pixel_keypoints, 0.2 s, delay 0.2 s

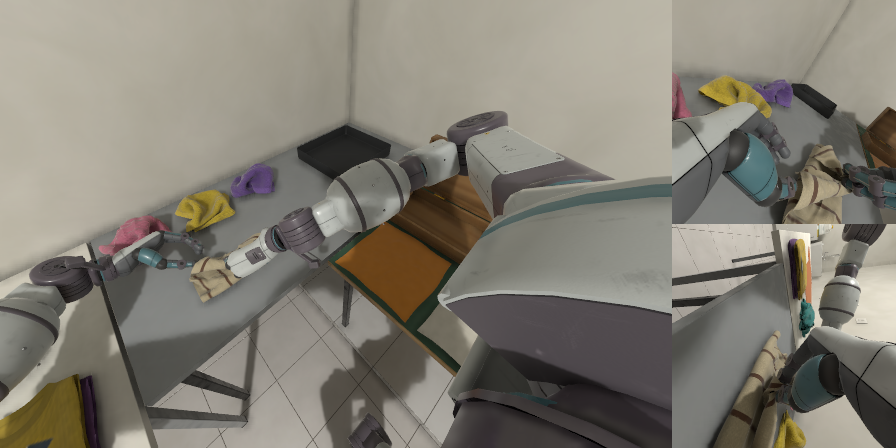R -266 92 640, -52 1 85, -74 50 -46, 0, tips 21 52 153, 32 67 156, 7 56 152. L -421 91 659, 88 29 39, 5 75 -66, 30, tips 21 -32 153, 29 -83 155, 6 -83 154. Base. Head -45 48. Camera 1407, 0 -67 -74

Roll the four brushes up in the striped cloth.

R415555500t505535483i496474488m500493496 L309530501356554505361536496t500500501i500501499m500500500 B500500500
